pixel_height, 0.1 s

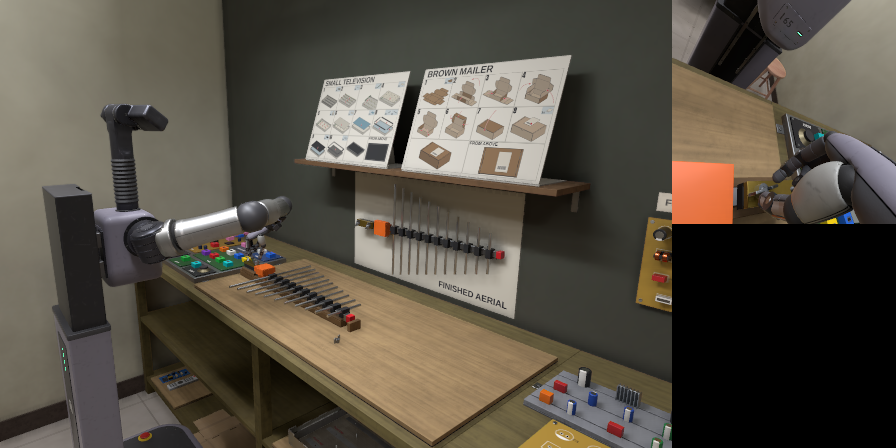R -281 473 1566, 1 100 0, -100 1 7, 6, tips 13 26 105, 13 52 105, 6 36 63, -8 34 55. Base. Camera 572, 0 22 98, 100 0 0

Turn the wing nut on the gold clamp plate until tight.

R255258087500504501499t500501500i500499500m500500499r500500500 B500500500
